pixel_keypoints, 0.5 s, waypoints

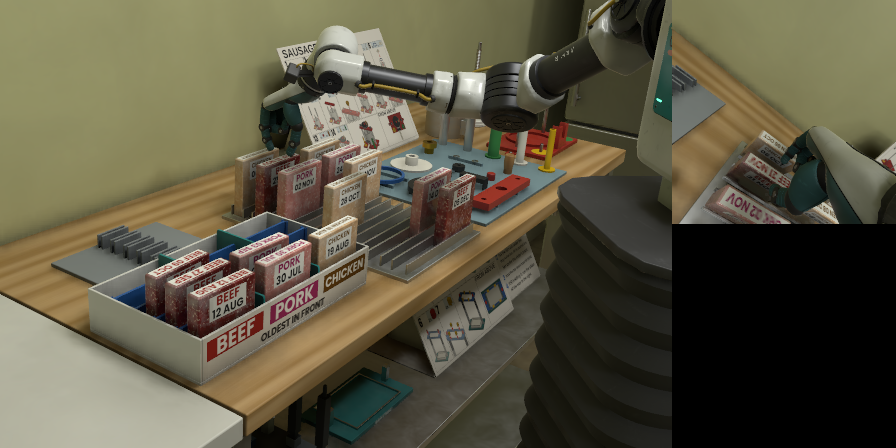R -105 -146 1597, -6 92 39, -82 -27 51, 19, tips 15 23 124, 15 71 125, 6 43 73, -10 40 66, -21 39 59. Base. Camera 638, 6 -92 -39

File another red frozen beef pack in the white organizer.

R445291500450387501437381499t500500500i500501500m500500500r500500500l500500500 B500500500
